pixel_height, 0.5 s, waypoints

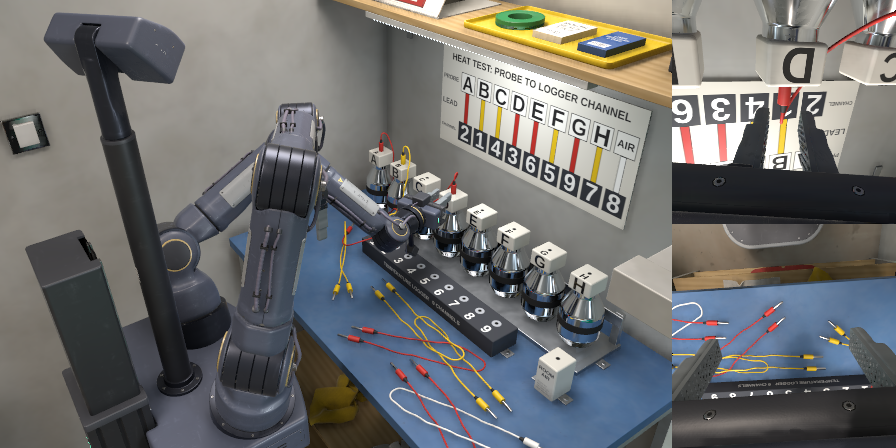R -95 684 1092, 0 100 0, -55 0 83, 110. L 231 802 1376, 64 1 77, -77 0 64, 25. Base. Camera 1030, -3 54 84, 100 5 0

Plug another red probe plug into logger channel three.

R305220346500500500500 L436198230500500500500 B500500500
